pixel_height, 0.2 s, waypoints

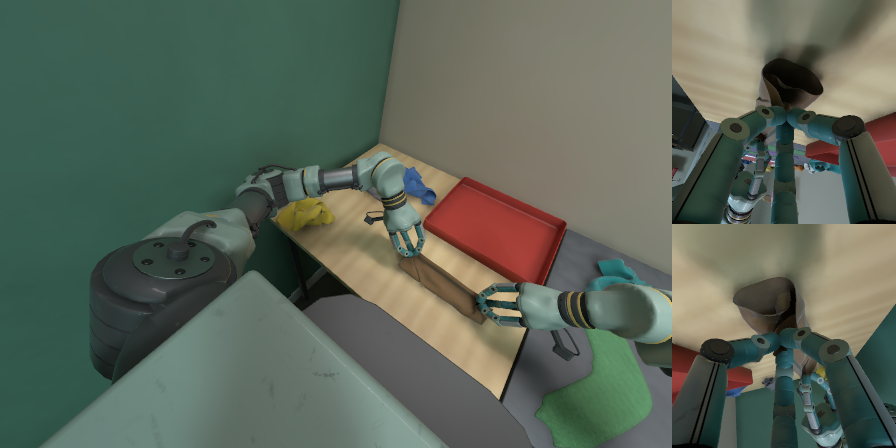R 353 532 196, -41 83 38, -90 -43 -3, 3, tips 0 -13 144, 10 -2 146, -4 3 147. L 208 523 336, 41 83 -38, -1 43 91, 2, tips 0 12 145, 8 -1 147, -6 -2 148. Base. Camera 591, 0 77 64, 100 0 0

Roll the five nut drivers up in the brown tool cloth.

R484300055493516507498t500505498i485498492m514492491 L412248063493484508499t500492496i484505491m516508490 B500500500
